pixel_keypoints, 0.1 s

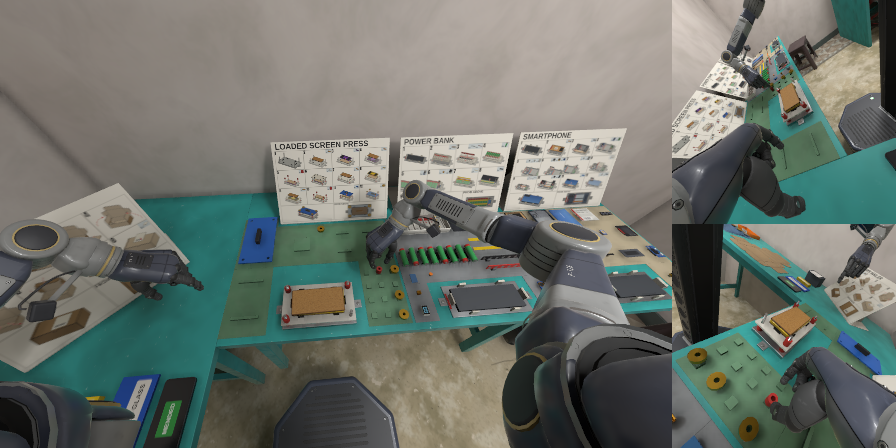R 138 121 697, 6 77 64, -92 29 -26, 16, tips 15 25 124, 15 69 125, 6 43 74, -10 40 66, -21 39 59. L -367 157 522, 0 65 76, -97 20 -16, 51, tips 15 -2 124, 15 -92 126, 6 -44 74, -10 -40 66, -21 -39 59. Base. Camera 666, 0 -65 -76

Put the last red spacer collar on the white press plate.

R546518513546558510539561514t500500500i500500500m500500500r500500500l500500500 L309559500328603501357594499t500501500i500500500m500500500r500500500l499500499 B500500500
